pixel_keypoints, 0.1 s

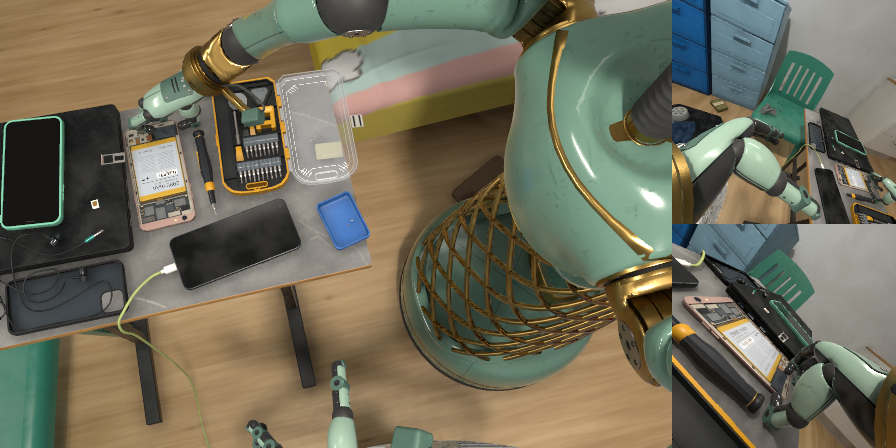R -238 -132 931, -23 35 91, -94 17 -30, 18, tips 14 18 91, 14 60 92, 5 37 63. L -35 166 620, -38 -64 67, 78 -61 -14, 81, tips 13 10 103, 18 -89 104, 3 -89 105. Camera 853, 0 -30 -95

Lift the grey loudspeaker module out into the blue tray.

R335287500341355497325358501t499503499i500497498m500499499 L511899500
